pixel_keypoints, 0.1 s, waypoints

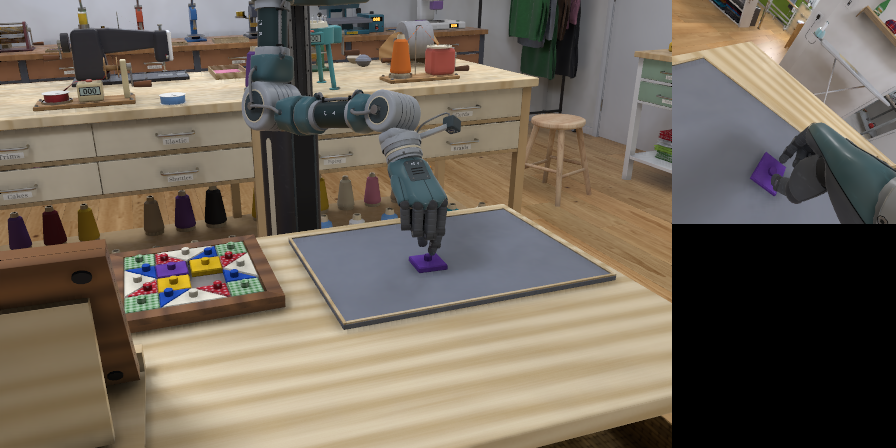R 148 31 1032, 4 93 36, 31 33 -89, 8, tips 15 30 124, 15 63 125, 6 43 74, -10 40 66, -21 39 59. Base. Camera 458, -2 -93 -36

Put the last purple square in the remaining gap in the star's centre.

R592436506t500499500i500499500m500500500r500500500l500500500 B500500500
